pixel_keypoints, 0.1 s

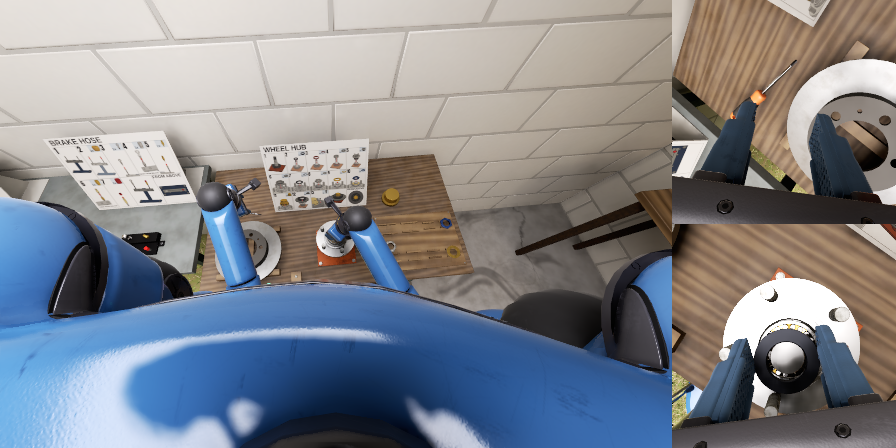R -7 22 803, -28 15 95, 64 -70 30, 50. L -318 -64 760, -12 0 99, 42 91 6, 44. Base. Camera 917, 0 -40 -92

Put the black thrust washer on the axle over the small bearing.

R508501509492517509502499505 L394465500 B500500500
